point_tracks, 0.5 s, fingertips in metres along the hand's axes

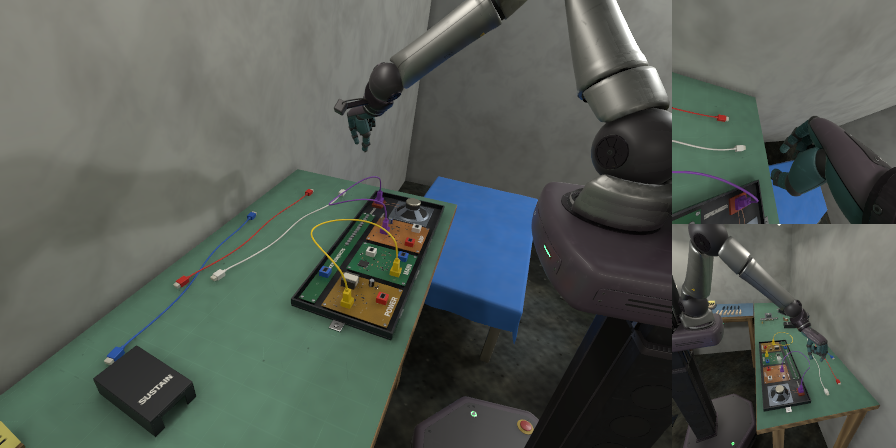R 66 -217 1042, 10 71 69, -44 -60 67, 16, tips 15 25 124, 15 68 126, 7 43 74, -10 40 66, -22 39 59. Base. Camera 557, 4 -85 -53
0: (356.9, 100.7, 0.958)
1: (362.7, 145.4, 1.030)
2: (356.4, 139.3, 1.054)
3 thumb: (0.015, 0.025, 0.124)
4 index: (0.015, 0.068, 0.126)
5 middle: (0.007, 0.043, 0.074)
6 ring: (-0.010, 0.040, 0.066)
7 little: (-0.022, 0.039, 0.059)
base: (0.000, 0.000, 0.000)

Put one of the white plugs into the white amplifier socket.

0: (341.5, 114.6, 1.003)
1: (352.7, 150.9, 1.091)
2: (341.6, 147.8, 1.105)
3 thumb: (0.014, 0.025, 0.124)
5 middle: (0.007, 0.044, 0.073)
